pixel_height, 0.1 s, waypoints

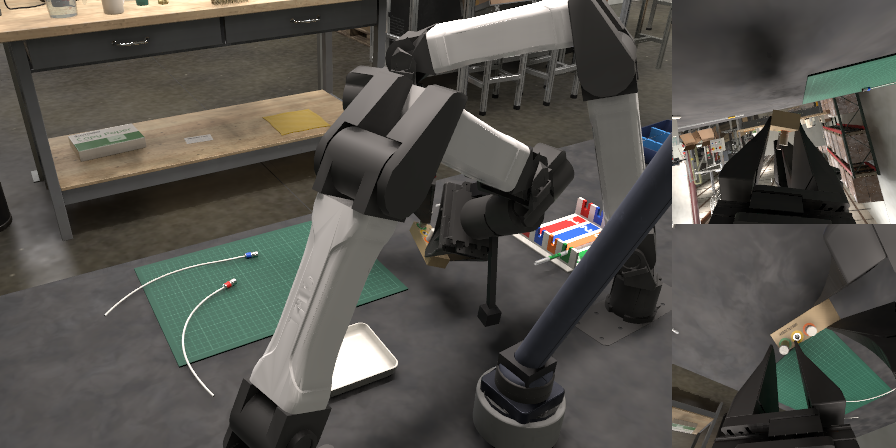R 139 489 870, -4 100 -4, -14 -5 -99, 27. L 151 524 801, -39 56 73, -91 -36 -21, 31. Camera 581, 0 51 86, 100 1 0

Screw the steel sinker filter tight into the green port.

R426211092499503500482 L439254057501500500491
